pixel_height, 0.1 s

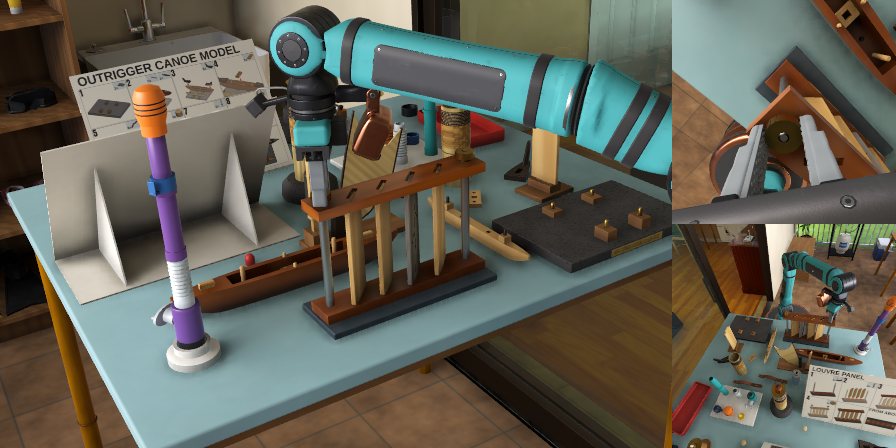R -60 504 1145, 0 100 0, 6 0 100, 29. Camera 724, -3 44 90, 100 7 0

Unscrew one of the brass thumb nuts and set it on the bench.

R320192220500466500490
